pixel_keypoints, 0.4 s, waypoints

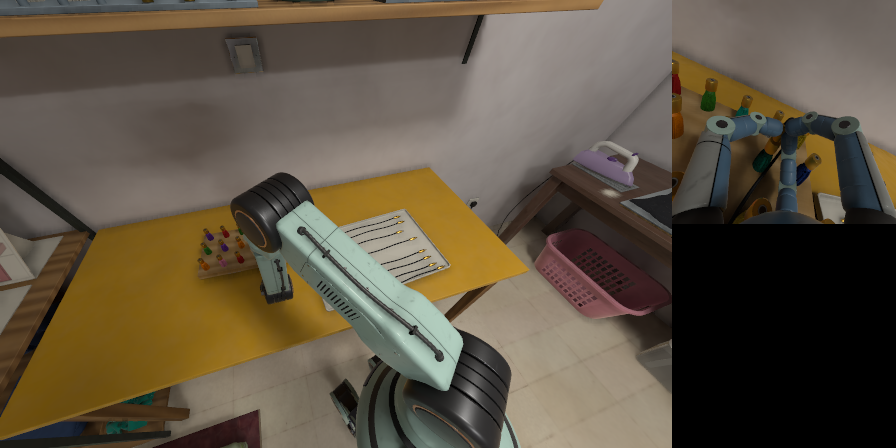R -238 11 803, -30 -69 66, 95 -19 24, 4, tips 0 -10 132, 9 5 132, -2 8 131. Base. Head -34 49. Camera 713, 0 -66 -75

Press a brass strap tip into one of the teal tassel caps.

R437543506432505507435504504t500514490i482489483m514487483 B500500500 E505499
